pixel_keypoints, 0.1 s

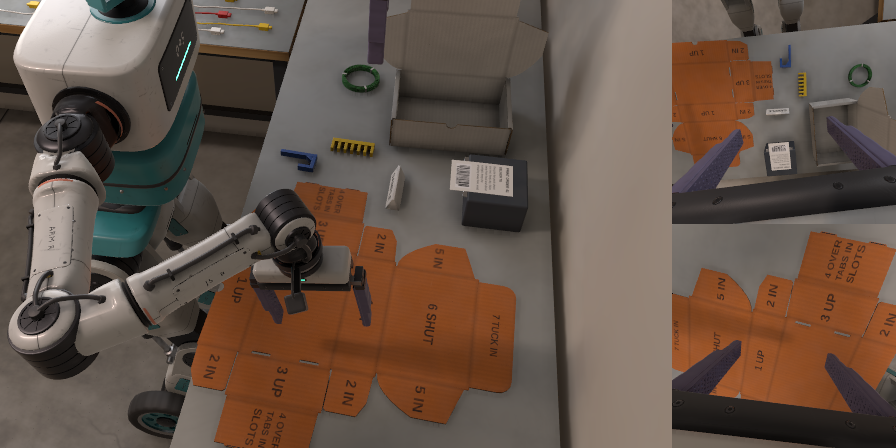R -22 140 1082, 16 56 81, -98 0 19, 128. L 68 -312 1124, 0 62 78, 10 -78 62, 128. Base. Camera 1040, 0 -62 -78

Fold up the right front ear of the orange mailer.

R466577501522643505427637492 L545122500
